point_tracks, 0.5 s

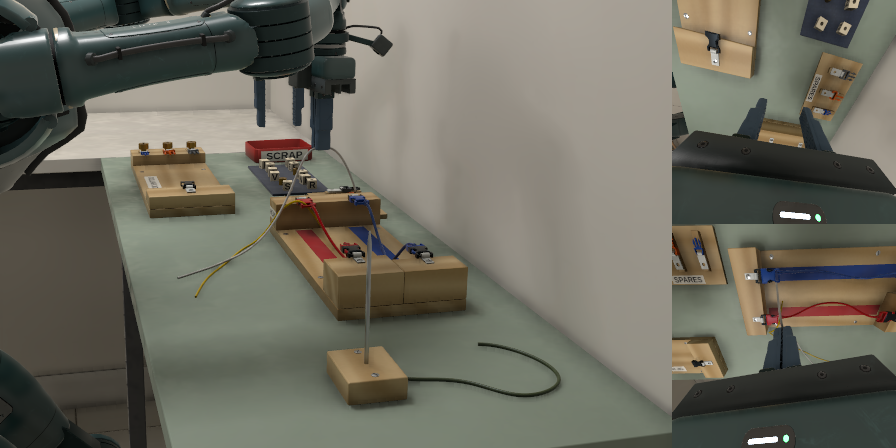R -21 -117 1405, -3 96 27, 45 25 -85, 1. L -90 -168 1591, -1 96 27, 96 -6 26, 47. Base. Camera 1222, 2 -96 -27
0: (321.8, 53.4, 1.373)
1: (316.7, 138.5, 1.414)
2: (323.2, 141.1, 1.396)
10: (278.1, 40.9, 1.559)
11: (298.8, 116.8, 1.600)
12: (257.3, 118.1, 1.582)
base: (0.000, 0.000, 0.000)

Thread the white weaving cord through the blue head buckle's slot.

0: (324.3, 55.1, 1.373)
1: (319.8, 140.0, 1.415)
2: (326.1, 142.7, 1.397)
